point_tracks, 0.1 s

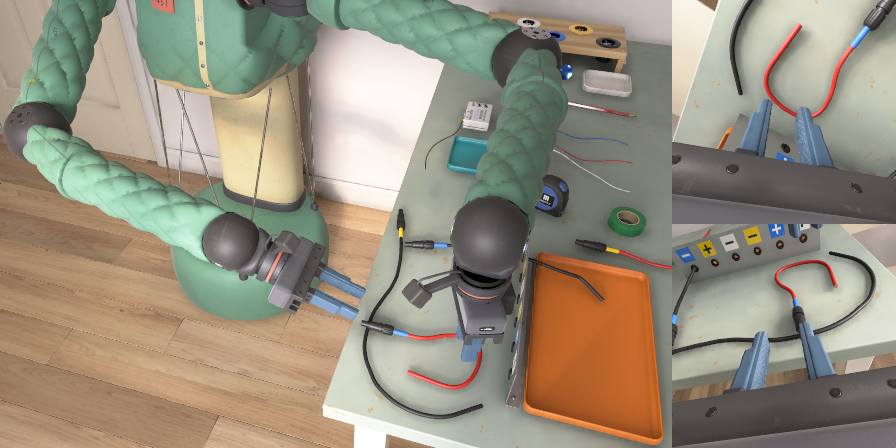R 27 120 929, 89 45 6, -29 66 -69, 32. L 181 164 826, 3 73 69, -3 -69 73, 26. Camera 761, -1 -73 -69
0: (282.7, 266.2, 0.923)
1: (356.6, 288.0, 0.947)
2: (347.6, 313.3, 0.911)
10: (478.0, 284.5, 0.744)
11: (462.9, 327.9, 0.843)
12: (469.2, 355.7, 0.810)

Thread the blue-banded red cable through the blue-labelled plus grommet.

0: (277.9, 273.3, 0.914)
1: (352.7, 295.1, 0.938)
2: (343.3, 321.0, 0.902)
10: (455.5, 305.9, 0.748)
11: (447.0, 347.3, 0.847)
12: (441.4, 374.5, 0.815)
